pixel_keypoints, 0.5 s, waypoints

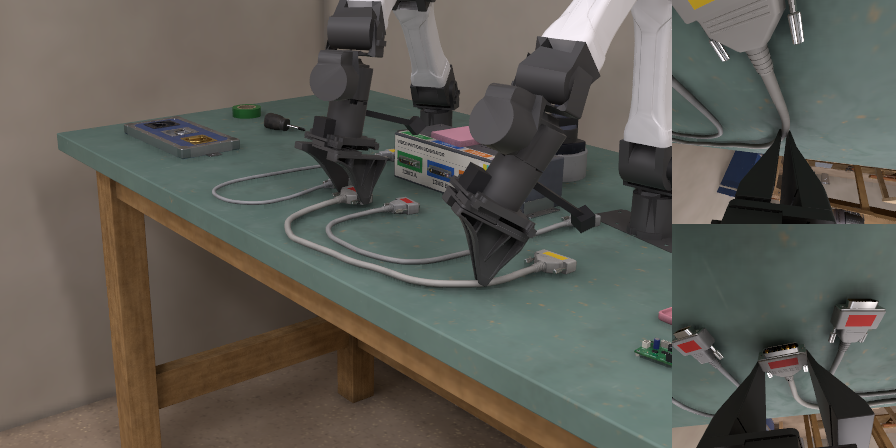R 30 -49 1496, -16 96 21, 62 27 -74, 53. L 181 62 1169, -50 83 25, 22 40 -89, 8. Camera 1261, -1 -94 -33

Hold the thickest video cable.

R549304530524409527548421532 L694429510640553517637543512
